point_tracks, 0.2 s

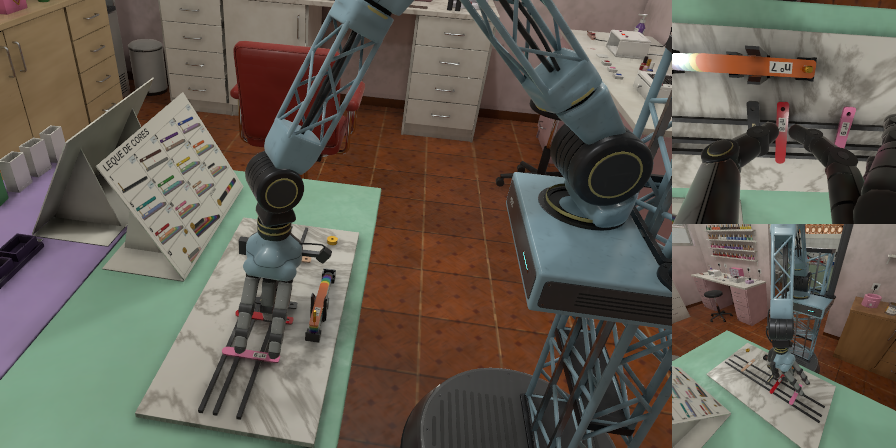R -118 160 1041, -6 83 55, -15 54 -83, 12, tips 0 -19 176, 30 125 157, 0 16 178, -30 124 157. Camera 778, 5 -83 -56
0: (273.6, 256.1, 0.974)
1: (275.9, 299.9, 1.054)
2: (271.8, 311.0, 1.027)
3: (0.000, -0.019, 0.176)
4: (0.030, 0.125, 0.157)
5: (0.000, 0.016, 0.178)
6: (-0.030, 0.124, 0.157)

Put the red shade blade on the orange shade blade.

0: (273.5, 259.8, 0.979)
1: (275.8, 303.1, 1.059)
2: (271.6, 314.3, 1.032)
4: (0.030, 0.124, 0.157)
5: (0.000, 0.017, 0.178)
